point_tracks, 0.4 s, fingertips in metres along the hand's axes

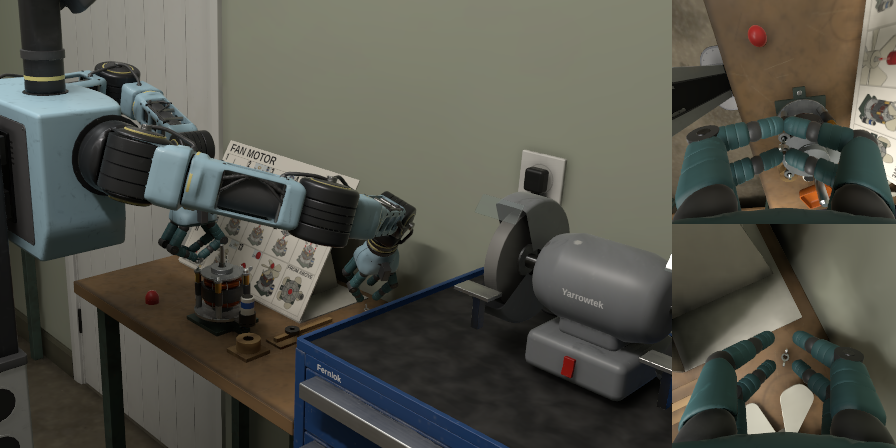R 60 129 1667, -19 66 72, 95 -7 31, 18, tips 19 -17 131, 19 17 131, -19 17 131, -19 -17 131. L -273 71 1594, -4 94 32, 81 -16 56, 0, tips 19 7 108, 19 -7 108, -19 -8 109, -19 9 109. Base. Camera 705, 3 -95 -32
0: (378.7, 249.2, 1.580)
1: (356.3, 288.3, 1.661)
2: (373.9, 286.5, 1.673)
3 thumb: (0.019, -0.017, 0.131)
4 index: (0.019, 0.017, 0.131)
5 middle: (-0.019, 0.017, 0.131)
6 ring: (-0.019, -0.017, 0.131)
10: (191.6, 200.6, 1.555)
11: (197.2, 259.3, 1.600)
12: (187.8, 261.2, 1.588)
13 thumb: (0.019, 0.007, 0.108)
14 index: (0.019, -0.007, 0.108)
15 middle: (-0.019, -0.008, 0.109)
16 ring: (-0.019, 0.009, 0.109)
base: (0.000, 0.000, 0.000)

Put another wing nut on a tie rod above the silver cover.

0: (378.7, 249.1, 1.580)
1: (356.3, 288.3, 1.661)
2: (373.9, 286.6, 1.673)
4 index: (0.019, 0.016, 0.131)
6 ring: (-0.019, -0.017, 0.132)
10: (191.5, 201.7, 1.557)
11: (197.1, 260.4, 1.601)
12: (187.6, 262.2, 1.590)
14 index: (0.019, -0.006, 0.107)
15 middle: (-0.019, -0.005, 0.107)
16 ring: (-0.019, 0.006, 0.107)
